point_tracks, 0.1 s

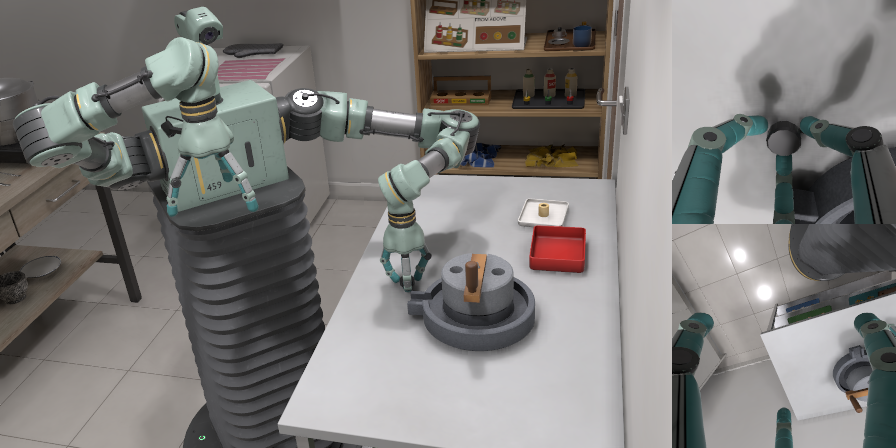R -210 -50 1306, 11 87 48, 90 -29 32, 142, tips 0 -82 147, 71 41 147, -71 41 147. L 161 125 1673, 11 87 48, 88 -32 36, 38, tips 0 27 147, 23 -13 147, -23 -13 147. Base. Camera 953, -11 -87 -48
0: (202.9, 131.7, 1.248)
1: (171.9, 207.7, 1.280)
2: (259.2, 182.0, 1.332)
3: (0.000, -0.082, 0.147)
4: (0.071, 0.041, 0.147)
5: (-0.071, 0.041, 0.147)
10: (402.3, 232.7, 1.615)
11: (416.6, 274.0, 1.684)
12: (395.2, 282.7, 1.663)
13: (0.000, 0.027, 0.147)
14: (0.023, -0.013, 0.147)
15: (-0.023, -0.013, 0.147)
base: (0.000, 0.000, 0.000)

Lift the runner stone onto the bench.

0: (202.9, 131.7, 1.248)
1: (171.9, 207.8, 1.280)
2: (259.2, 182.0, 1.332)
10: (401.5, 222.3, 1.602)
11: (421.2, 262.2, 1.676)
12: (388.9, 275.2, 1.644)
13: (0.000, 0.043, 0.147)
14: (0.037, -0.021, 0.147)
15: (-0.037, -0.021, 0.147)
